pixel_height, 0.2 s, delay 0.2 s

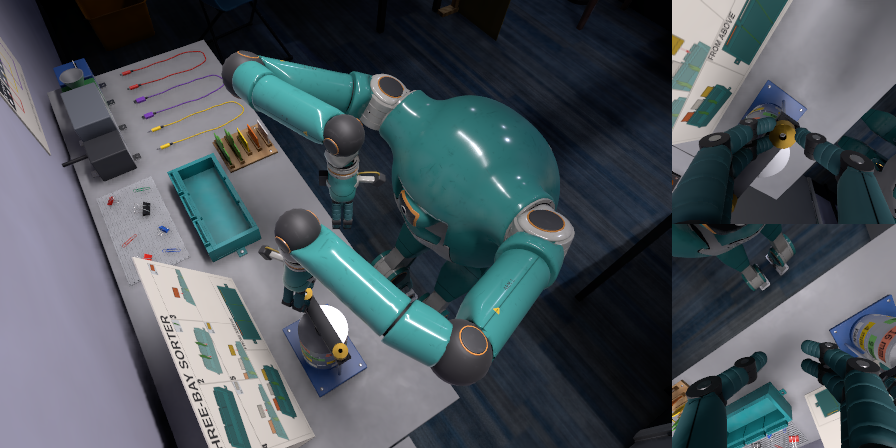R 14 790 534, 0 100 0, 1 0 -100, 37, tips 0 -27 146, 12 27 147, -12 27 147. L -60 820 358, -1 100 0, 42 0 91, 19, tips 0 19 144, 12 -16 145, -12 -18 146. Base. Camera 1007, 0 84 54, 100 0 0

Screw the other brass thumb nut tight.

R341210217500500500501t500500500i500500500m500500500 L305291188499592499485t500473486i500519492m500522491 B500500500
